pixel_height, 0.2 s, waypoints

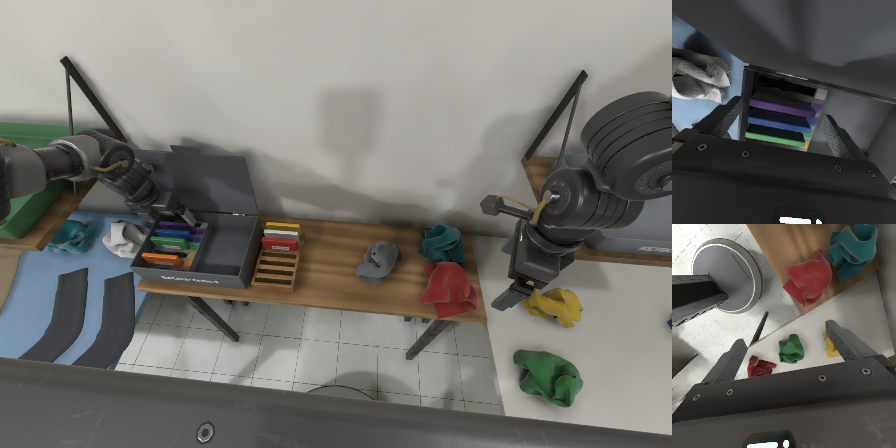R 302 476 228, 0 100 0, 44 0 90, 110. L -475 680 500, 1 99 14, 100 0 -10, 110. Base. Head 6 54. Camera 778, 0 81 58, 100 0 0

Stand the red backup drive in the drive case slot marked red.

R504273302499499500500 L171217108499500499500 B500500500 E501499
